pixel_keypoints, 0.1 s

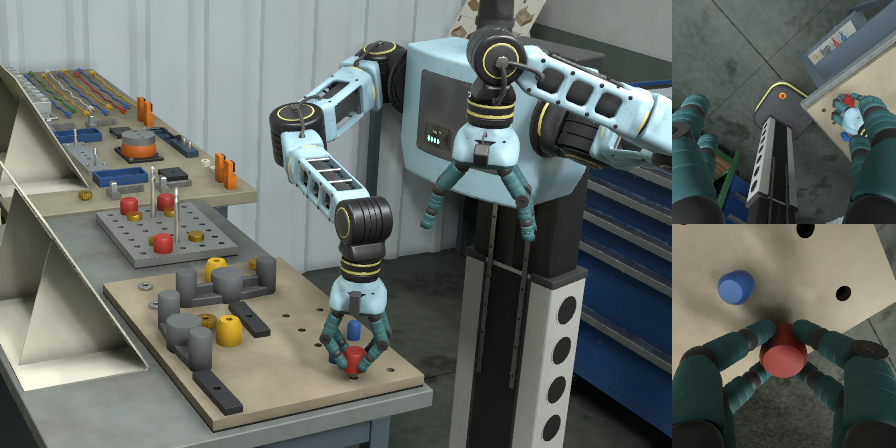R 29 202 1700, -5 94 34, 99 10 -13, 11, tips 19 -14 129, 19 14 130, -19 15 130, -19 -16 130. L 189 -4 1474, -5 94 35, -97 -12 20, 112, tips 19 66 131, 19 -66 131, -19 -66 131, -19 66 131. Base. Camera 831, 5 -94 -35

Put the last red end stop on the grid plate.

R517551500507660499519662500t500509496i500483492m500481491r500519491 L650363500 B500500500
